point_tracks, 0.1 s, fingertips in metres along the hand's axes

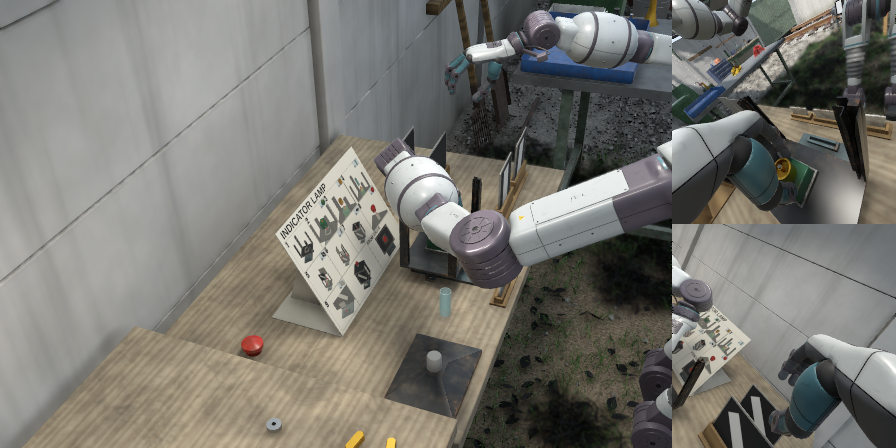R 352 -362 2103, -37 77 52, -93 -30 -22, 53, tips 22 22 153, 33 94 155, 9 95 154. L 268 6 1979, 6 83 56, -87 32 -38, 40, tips 22 -28 153, 34 -87 155, 9 -88 154. Base. Camera 2029, -6 -82 -57
0: (484.9, 51.2, 2.041)
1: (475.9, 94.5, 2.111)
2: (452.1, 85.5, 2.095)
3 thumb: (0.022, 0.022, 0.153)
4 index: (0.033, 0.094, 0.155)
5 middle: (0.009, 0.095, 0.154)
10: (440.1, 185.5, 1.912)
11: (430.0, 229.3, 1.968)
12: (448.9, 221.8, 1.990)
13 thumb: (0.022, -0.028, 0.153)
14 index: (0.034, -0.087, 0.155)
15 middle: (0.009, -0.088, 0.154)
base: (0.000, 0.000, 0.000)

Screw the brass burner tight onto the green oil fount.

0: (484.9, 51.3, 2.041)
1: (476.0, 94.7, 2.112)
2: (452.1, 85.7, 2.096)
3 thumb: (0.022, 0.021, 0.153)
4 index: (0.033, 0.095, 0.155)
5 middle: (0.009, 0.094, 0.154)
10: (440.3, 185.7, 1.910)
11: (434.1, 231.1, 1.959)
12: (445.3, 219.4, 1.998)
13 thumb: (0.021, -0.028, 0.153)
